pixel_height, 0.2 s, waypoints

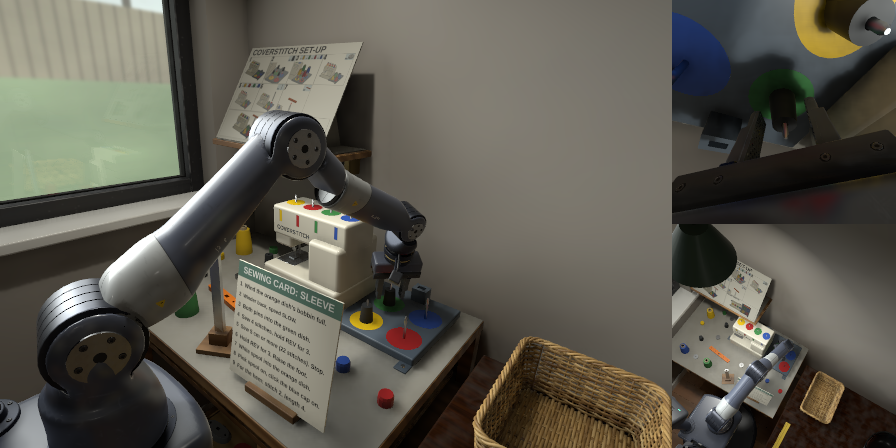R 153 470 825, -2 95 31, -99 1 -10, 48. Base. Camera 520, 1 33 94, 100 -4 0

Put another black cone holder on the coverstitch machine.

R390286069500500500500 B500500500
